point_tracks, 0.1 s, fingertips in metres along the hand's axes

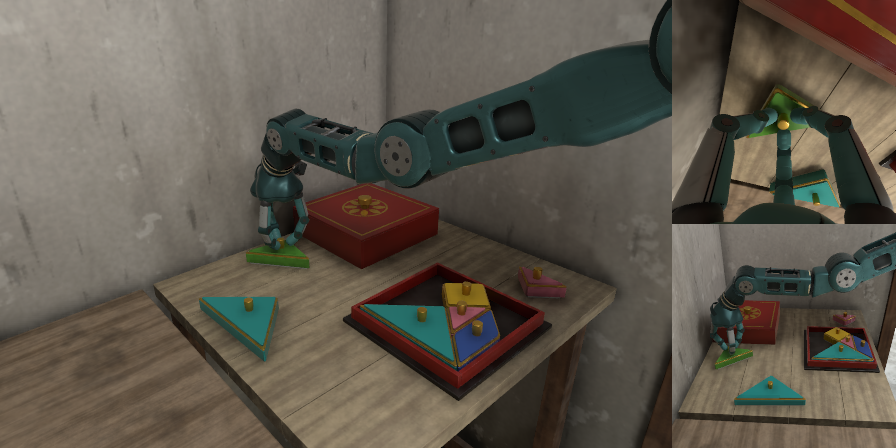R -110 29 983, 2 90 43, 55 34 -76, 20, tips 0 -18 152, 16 9 153, -16 10 152. Base. Camera 489, -3 -91 -42
0: (275.3, 181.1, 0.932)
1: (275.3, 233.9, 0.999)
2: (284.7, 241.2, 0.968)
3 thumb: (0.000, -0.018, 0.152)
4 index: (0.016, 0.009, 0.153)
5 middle: (-0.016, 0.010, 0.152)
base: (0.000, 0.000, 0.000)

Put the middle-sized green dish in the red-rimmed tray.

0: (275.4, 182.7, 0.934)
1: (276.4, 236.0, 0.997)
2: (283.7, 241.8, 0.973)
3 thumb: (0.000, -0.014, 0.152)
4 index: (0.011, 0.006, 0.153)
5 middle: (-0.013, 0.008, 0.152)
